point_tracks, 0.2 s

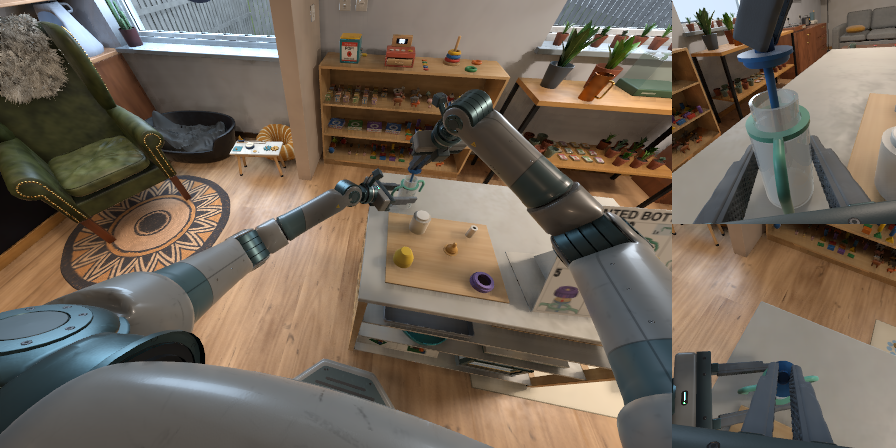R 258 -190 719, -5 14 99, 100 -7 6, 14. L 262 -111 821, 87 -6 49, 38 72 -58, 59. Base. Camera 622, 0 -63 -78
0: (433.4, 145.5, 0.600)
1: (410.2, 164.0, 0.718)
2: (420.7, 163.4, 0.720)
10: (381.2, 192.4, 0.762)
11: (412.6, 199.8, 0.798)
12: (400.5, 186.0, 0.844)
base: (0.000, 0.000, 0.000)

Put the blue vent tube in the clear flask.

0: (430.4, 153.7, 0.620)
1: (410.5, 170.2, 0.738)
2: (416.4, 169.9, 0.739)
10: (381.2, 192.4, 0.762)
11: (411.8, 198.9, 0.801)
12: (401.2, 186.8, 0.841)
